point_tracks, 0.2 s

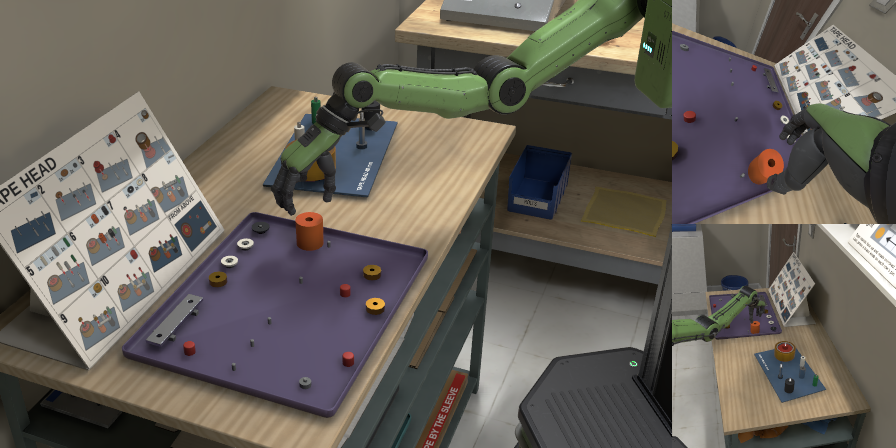R -50 -42 1599, 2 84 54, -89 26 -38, 59, tips 15 10 125, 24 83 125, 7 84 125, -10 40 66. Base. Camera 918, -2 -84 -54
0: (304.9, 139.8, 1.534)
1: (326.9, 194.2, 1.614)
2: (287.2, 205.2, 1.584)
3: (0.015, 0.010, 0.125)
4: (0.024, 0.083, 0.125)
5: (0.007, 0.084, 0.125)
6: (-0.010, 0.040, 0.066)
base: (0.000, 0.000, 0.000)

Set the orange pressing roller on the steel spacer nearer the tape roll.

0: (305.0, 144.5, 1.539)
1: (326.8, 198.6, 1.619)
2: (287.5, 209.5, 1.589)
